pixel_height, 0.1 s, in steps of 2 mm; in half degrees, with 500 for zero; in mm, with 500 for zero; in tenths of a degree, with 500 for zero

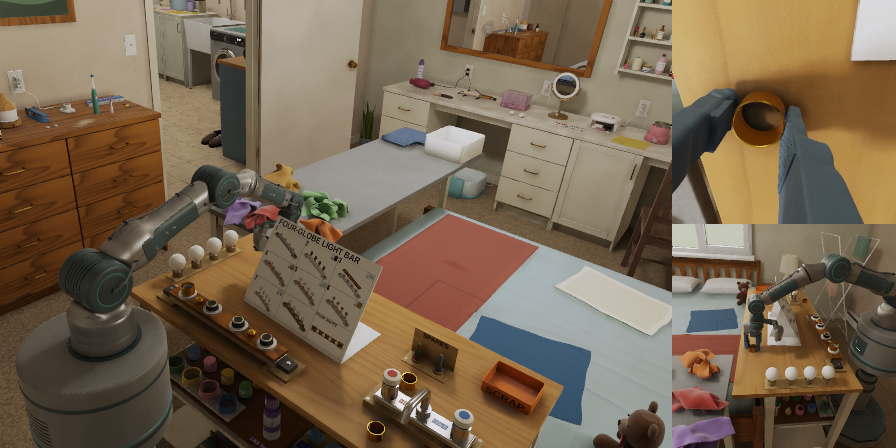R -101 1046 1670, 0 100 0, -85 0 -52, 42. Base. Camera 1863, 3 46 89, 100 -7 0

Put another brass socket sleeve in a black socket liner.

R285260413500498499492 B500500500
